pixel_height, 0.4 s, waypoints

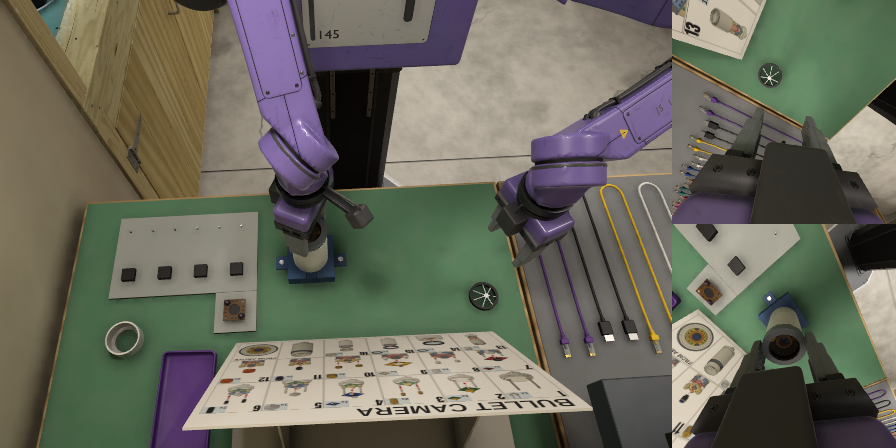R -44 669 339, 0 100 0, 38 0 93, 58. L 267 674 323, 0 100 0, -42 0 91, 56. Base. Camera 796, 0 89 46, 100 0 0

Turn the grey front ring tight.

R307229128500405500515 L510240122 B500500500
